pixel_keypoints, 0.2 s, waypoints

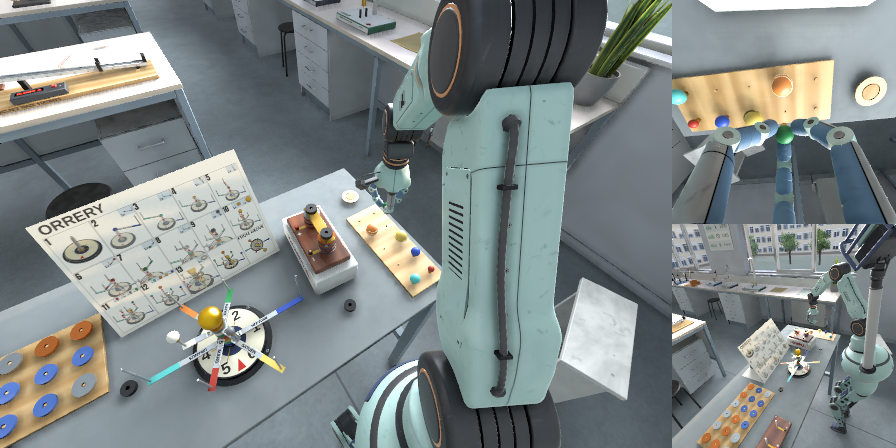R 139 -51 779, 1 63 78, 7 -78 62, 18, tips 0 -16 146, 15 9 146, -15 9 146. Base. Camera 1541, 0 -63 -78

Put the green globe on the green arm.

R530410386526473404526462395t500503499i496498499m503498498 B500500500
